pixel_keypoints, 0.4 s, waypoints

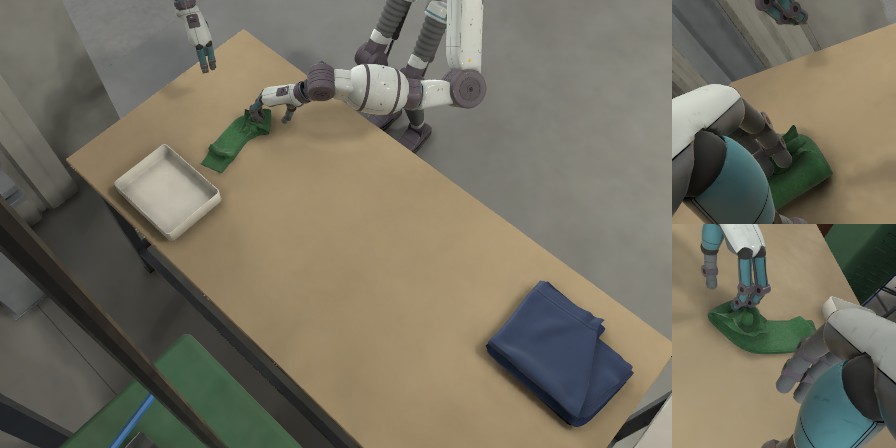R -407 -525 2063, 2 48 88, 28 84 -47, 50, tips 21 23 153, 30 93 154, 6 93 154. L -199 -338 2060, -20 47 86, 98 14 15, 54, tips 22 -21 153, 30 -95 154, 6 -96 154. Base. Camera 1677, -2 -48 -88

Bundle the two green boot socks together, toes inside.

R364209500369240499373261501t500500500i500501500m500500500 L437305501445345502419338500t500500500i500499501m500500500 B500500500
